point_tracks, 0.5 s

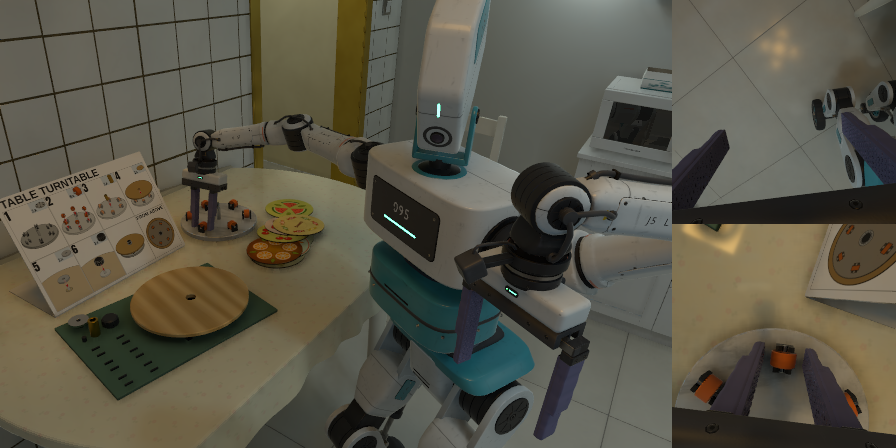R -407 2 1627, -11 95 29, -93 -20 29, 44. L 205 203 661, -5 88 47, -50 -43 75, 128. Base. Camera 820, 5 -88 -47
0: (203.5, 185.5, 1.592)
1: (211.0, 225.7, 1.618)
2: (193.0, 221.5, 1.636)
10: (520.3, 307.9, 0.605)
11: (459.9, 349.8, 0.717)
12: (547.7, 428.6, 0.605)
base: (0.000, 0.000, 0.000)

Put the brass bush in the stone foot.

0: (200.3, 173.7, 1.557)
1: (206.4, 214.9, 1.582)
2: (190.3, 211.0, 1.600)
